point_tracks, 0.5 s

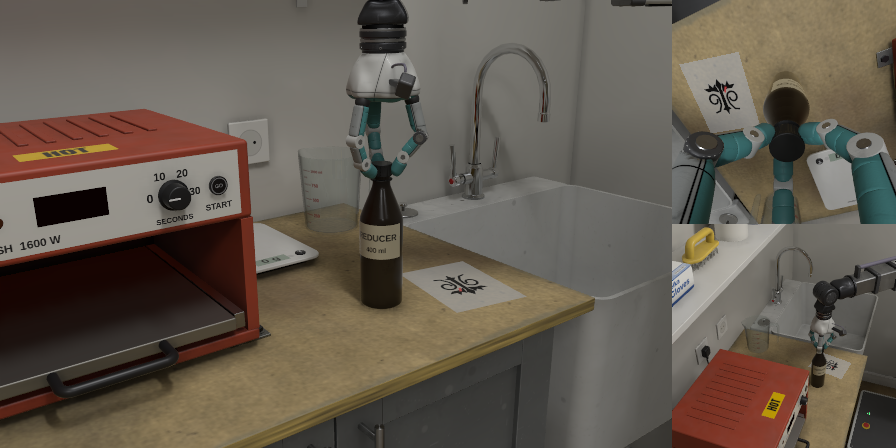R 63 -79 904, 2 95 31, -96 -7 28, 22, tips 0 -17 145, 17 12 146, -16 9 145. Camera 401, -2 -95 -31
0: (382.0, 73.6, 0.867)
1: (397.5, 165.3, 0.898)
2: (367.0, 164.0, 0.910)
3: (0.000, -0.017, 0.145)
4: (0.017, 0.012, 0.146)
5: (-0.016, 0.009, 0.145)

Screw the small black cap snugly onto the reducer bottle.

0: (382.0, 74.7, 0.866)
1: (387.3, 167.8, 0.891)
2: (377.0, 163.9, 0.914)
3: (0.000, 0.007, 0.132)
4: (-0.012, -0.007, 0.125)
5: (0.013, -0.007, 0.125)
